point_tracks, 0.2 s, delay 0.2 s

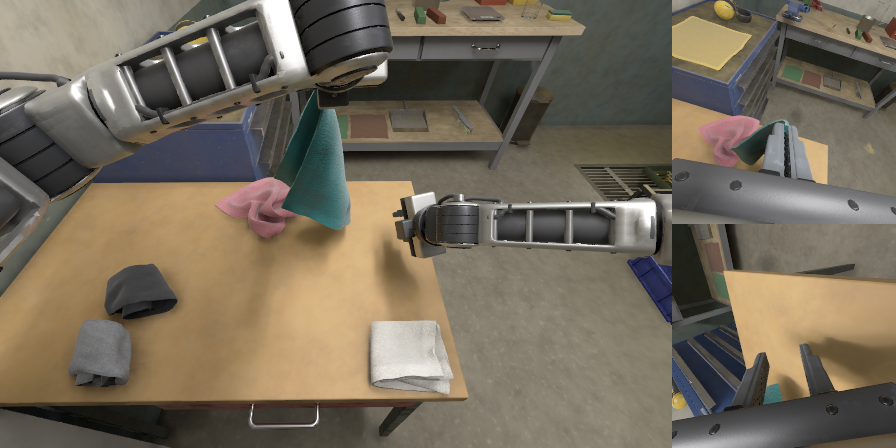R 139 2 636, -19 1 98, 21 98 3, 37. L -15 -199 407, -9 -29 95, 99 -9 7, 3. Base. Head 0 49. Camera 1347, 0 -66 -75
0: (427.9, 224.0, 0.518)
1: (397.5, 210.9, 0.635)
2: (402.8, 237.2, 0.637)
10: (331.3, 55.9, 0.293)
11: (332.5, 77.2, 0.408)
12: (315.7, 78.0, 0.407)
base: (0.000, 0.000, 0.000)
head: (-0.001, 0.851)

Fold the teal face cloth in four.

0: (427.9, 224.0, 0.518)
1: (397.4, 210.9, 0.635)
2: (402.7, 237.2, 0.637)
10: (331.3, 55.9, 0.293)
11: (333.3, 77.1, 0.408)
12: (315.0, 78.0, 0.406)
head: (-0.003, 0.853)
